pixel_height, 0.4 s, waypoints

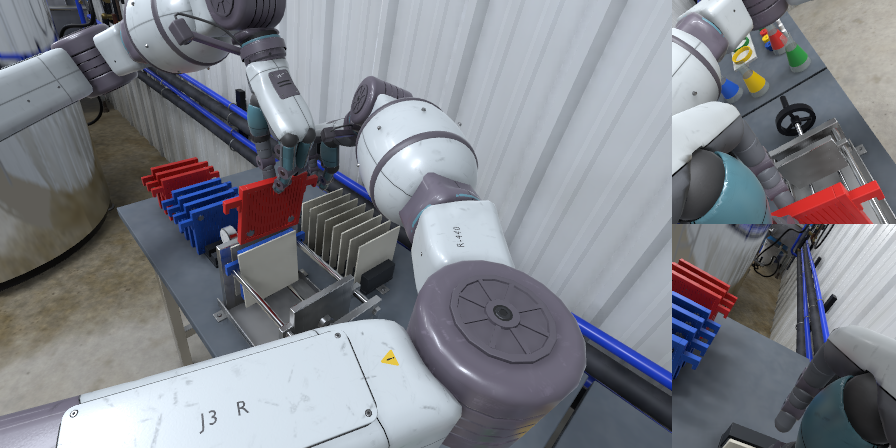R -1 406 721, -8 99 10, -52 -13 85, 3, tips 21 41 153, 24 75 155, 9 54 93. L -70 294 511, -10 99 10, -72 -14 68, 0, tips 21 -43 153, 25 -70 155, 9 -56 79. Base. Camera 605, 5 59 80, 100 -9 0

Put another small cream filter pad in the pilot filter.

R323178178497503497499t500501500m500500500 L288187311502500501500t502489497i502511496m500501501 B500500500
